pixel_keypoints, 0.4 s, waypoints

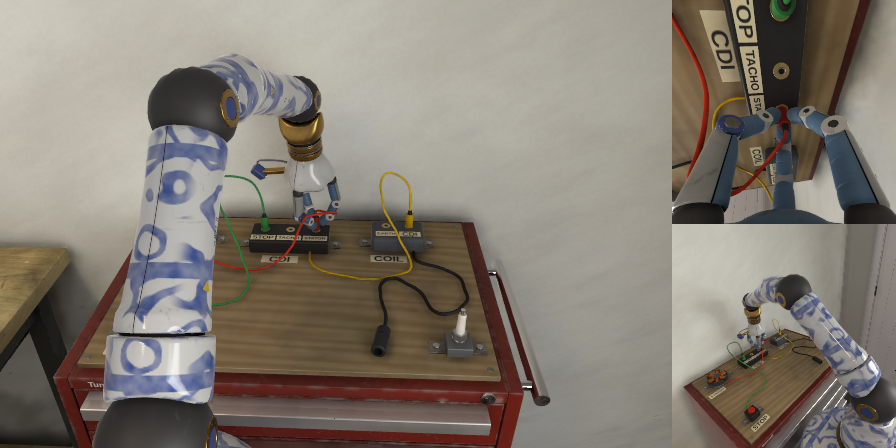R -38 -10 1085, 9 76 64, 53 -58 61, 8, tips 0 -13 146, 11 6 146, -10 5 146. Base. Camera 620, 0 -85 -53

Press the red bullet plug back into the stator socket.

R471409497476492499482483496t500519489i478485483m521487484 B500500500
